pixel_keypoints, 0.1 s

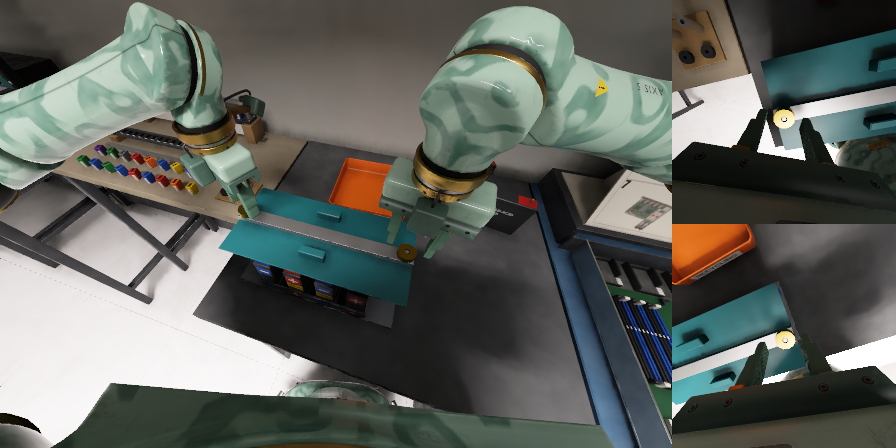R 112 26 335, 0 60 80, 90 35 -26, 46. L -163 -38 396, 0 60 80, 73 55 -41, 46. Base. Head 4 53. Camera 454, 0 -60 -80

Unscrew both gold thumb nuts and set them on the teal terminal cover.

R598456554550525538592548540 L382388532 B500500500
